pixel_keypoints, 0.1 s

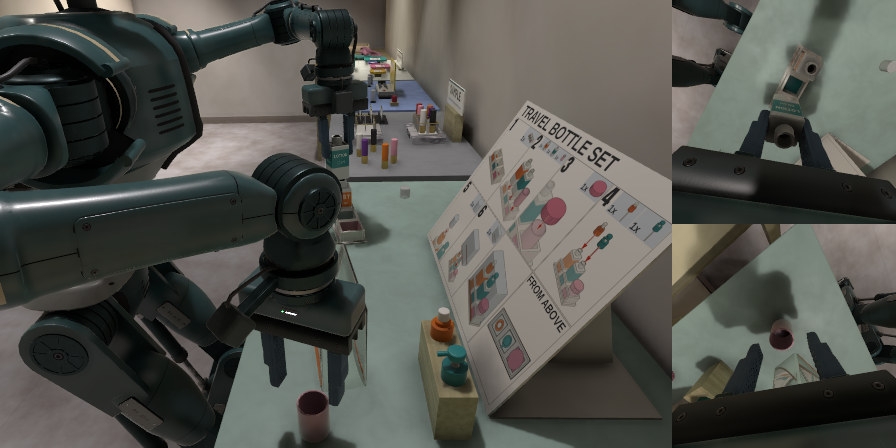R -31 163 448, 1 89 45, -93 -16 34, 56. L 2 -142 821, 4 89 46, 93 -21 31, 35. Base. Camera 428, -2 -89 -46

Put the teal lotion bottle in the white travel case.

R464590500 L504323530518413524495418532 B500500500
